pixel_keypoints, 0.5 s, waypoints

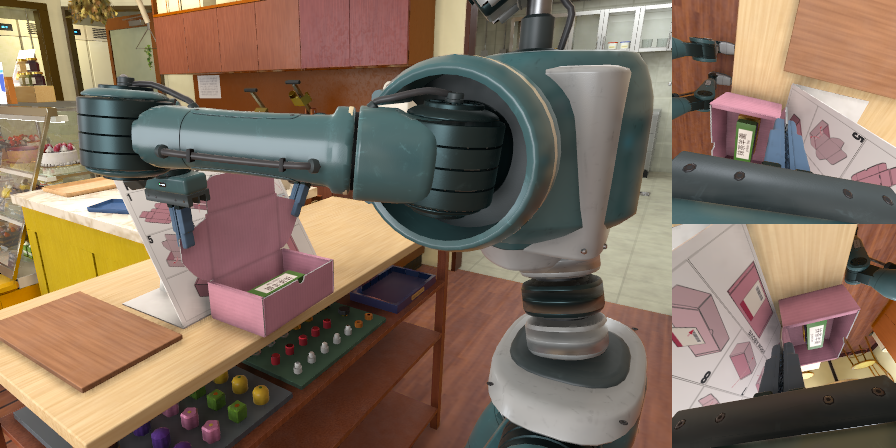R -96 -30 1059, -28 94 -21, 84 13 -53, 2. L -263 28 814, 7 94 34, -83 -14 54, 2. Base. Camera 430, -2 -96 -29

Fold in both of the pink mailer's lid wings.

R492414445465483475467485473 L358424486362524482371524497 B500500500
